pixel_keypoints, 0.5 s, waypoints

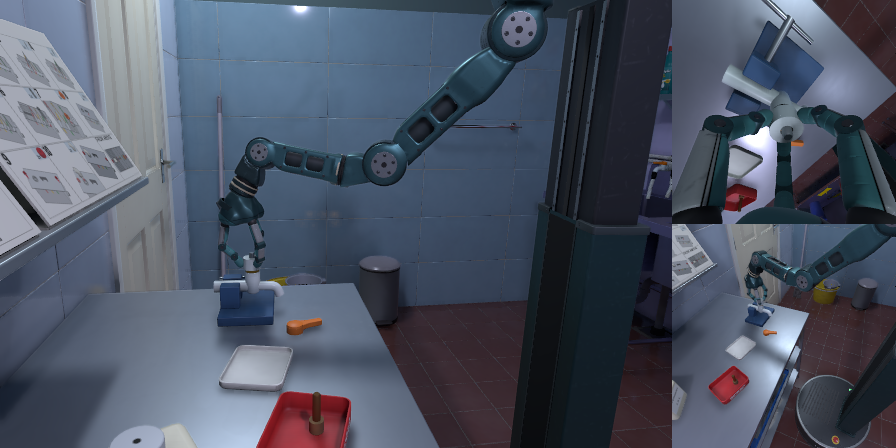R -194 81 1060, 14 96 26, 97 -19 14, 33, tips 0 -23 151, 23 13 151, -21 12 151. Base. Camera 458, 1 -97 -24

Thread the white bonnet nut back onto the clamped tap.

R404477502402555503428548499t500499500i502501500m498501500 B500500500
